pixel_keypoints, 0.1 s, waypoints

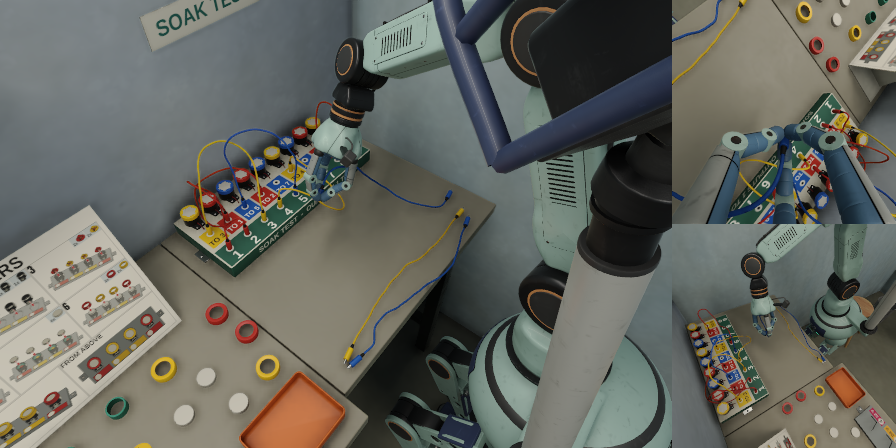R -29 -60 857, -30 83 47, -90 -41 15, 4, tips 0 -8 145, 9 3 145, -11 7 146. Base. Camera 781, -3 -65 -76

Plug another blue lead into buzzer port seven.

R495332508489422518474412522t500516489i475489482m527486480 B500500500
